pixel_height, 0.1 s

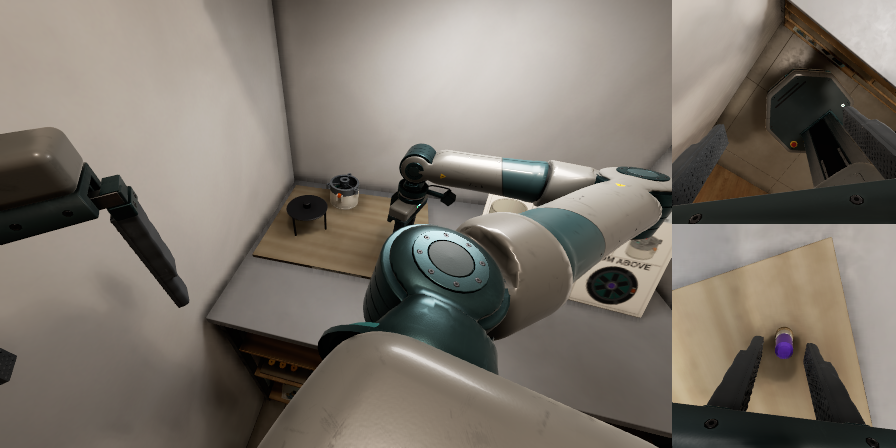R 187 544 517, 1 100 0, -63 0 -78, 46. L -222 229 114, 0 100 0, 86 0 51, 128. Base. Head -64 42. Camera 620, 0 67 74, 100 0 0

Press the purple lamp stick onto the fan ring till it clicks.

R398247058500500500500 L095324391 B500500500
